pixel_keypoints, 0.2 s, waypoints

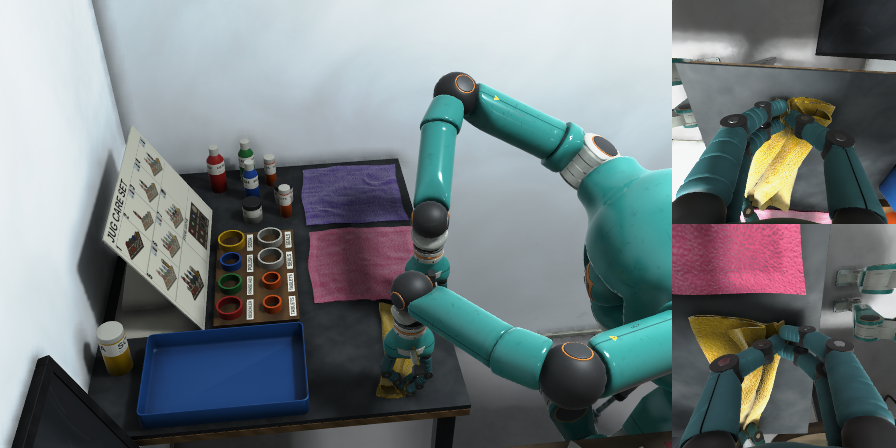R 187 177 1544, 3 79 61, 99 -9 6, 0, tips 0 -8 142, 12 3 143, -12 -2 144. L 133 298 1384, 2 78 62, -100 8 -6, 0, tips 0 9 146, 12 -4 147, -12 -4 147. Base. Camera 1110, -3 -79 -61

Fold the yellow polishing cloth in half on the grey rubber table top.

R590560500583625500592624500t500525484i500485492m500480488 L572670500563736500576733500t500466477i500526484m500528483 B500500500
